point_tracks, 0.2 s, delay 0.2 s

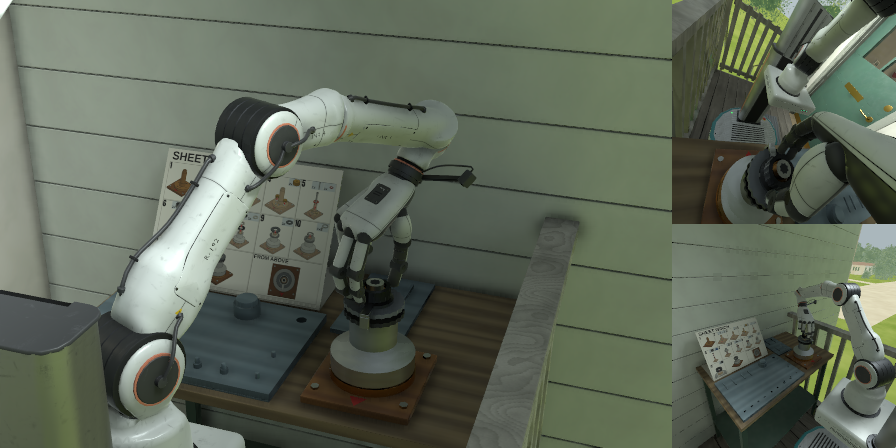R 69 108 1569, -1 91 41, -78 25 -57, 67, tips 21 22 176, 33 111 178, 9 111 178, -14 59 87, -31 57 79. Base. Camera 952, 1 -91 -42
0: (376.3, 222.1, 1.520)
1: (392.4, 276.8, 1.594)
2: (355.0, 290.9, 1.544)
3: (0.021, 0.022, 0.176)
4: (0.033, 0.111, 0.178)
5: (0.009, 0.111, 0.178)
6: (-0.014, 0.059, 0.087)
7: (-0.031, 0.057, 0.079)
base: (0.000, 0.000, 0.000)

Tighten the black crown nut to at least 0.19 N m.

0: (376.1, 221.9, 1.520)
1: (386.7, 274.4, 1.602)
2: (360.5, 293.4, 1.536)
6: (-0.014, 0.058, 0.092)
7: (-0.030, 0.055, 0.084)
